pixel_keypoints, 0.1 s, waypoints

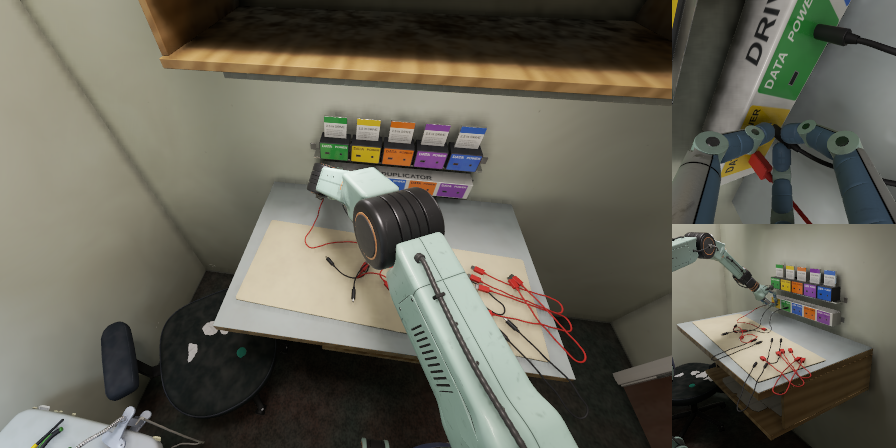R 12 -130 951, 17 -8 98, -15 98 10, 10, tips 0 -19 146, 11 -1 143, -8 2 143. Base. Head 8 50. Camera 1555, 0 -64 -76

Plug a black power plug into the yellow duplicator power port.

R496441495503436495501453496t500499500i480498489m519495488 B500500500 E498501
